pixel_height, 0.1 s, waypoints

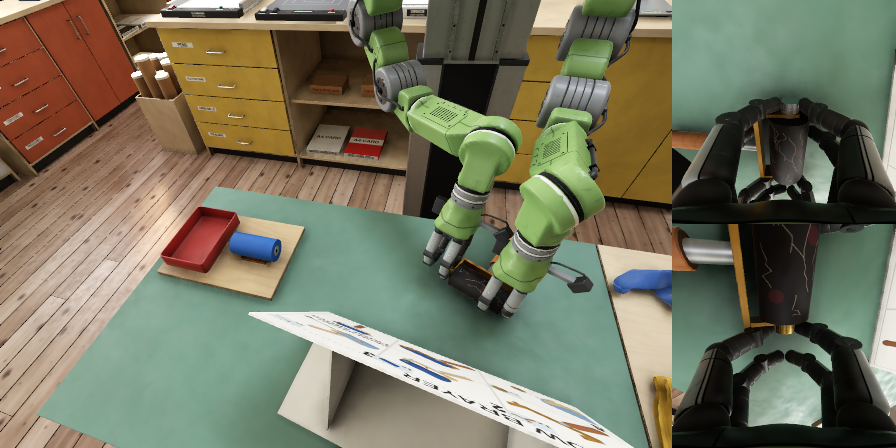R 169 573 406, -21 95 -21, -62 -30 -73, 21, tips 19 -18 147, 18 19 147, -18 9 143, -18 -8 143. L 265 571 322, 0 100 0, -70 0 -72, 16, tips 19 22 146, 18 -10 147, -18 -40 146, -18 36 146. Base. Camera 603, -6 73 68, 100 8 0

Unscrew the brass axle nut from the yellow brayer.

R440264029537500466505t500497499i500502499m500502500r500498500 L503297032500500500485t500488496i501516493m501520497r501481496 B499500500
